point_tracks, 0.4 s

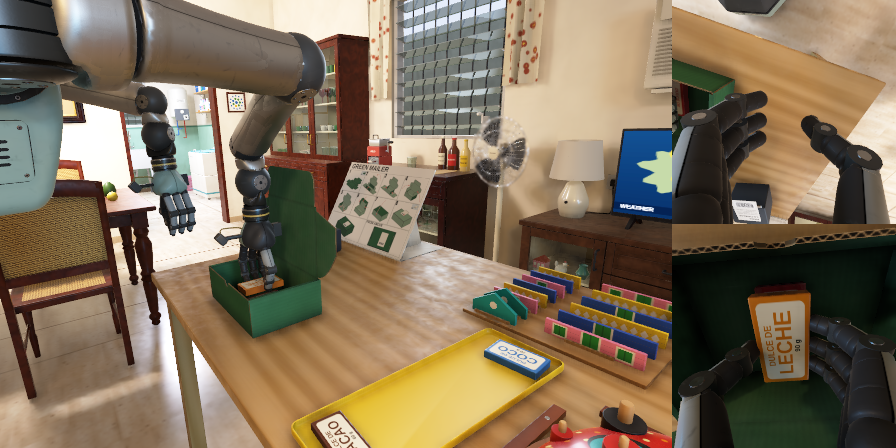R -173 132 907, 4 97 24, -57 -17 80, 44, tips 0 -32 144, 23 30 146, 0 30 146, -23 30 146. L -415 7 1007, 11 97 19, -74 -5 67, 34, tips 0 26 145, 23 -25 147, 0 -25 147, -23 -25 147. Base. Camera 411, -4 -97 -25
0: (256.6, 230.0, 0.879)
1: (267.0, 283.6, 0.882)
2: (255.5, 275.6, 0.933)
3: (0.000, -0.032, 0.144)
4: (0.023, 0.030, 0.146)
5: (0.000, 0.030, 0.146)
6: (-0.023, 0.030, 0.146)
10: (166.2, 179.6, 0.984)
11: (170.5, 225.1, 1.025)
12: (180.1, 226.2, 0.989)
13: (0.000, 0.026, 0.145)
14: (0.023, -0.025, 0.147)
15: (0.000, -0.025, 0.147)
16: (-0.023, -0.025, 0.147)
base: (0.000, 0.000, 0.000)

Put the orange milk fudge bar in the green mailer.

0: (257.6, 243.2, 0.885)
1: (266.7, 295.2, 0.895)
2: (257.8, 288.6, 0.934)
3: (0.000, -0.008, 0.137)
4: (0.023, 0.018, 0.143)
5: (0.000, 0.018, 0.143)
6: (-0.023, 0.017, 0.143)
10: (165.9, 179.6, 0.983)
11: (170.2, 225.1, 1.025)
12: (179.7, 226.2, 0.989)
15: (0.000, -0.024, 0.147)
16: (-0.023, -0.024, 0.147)
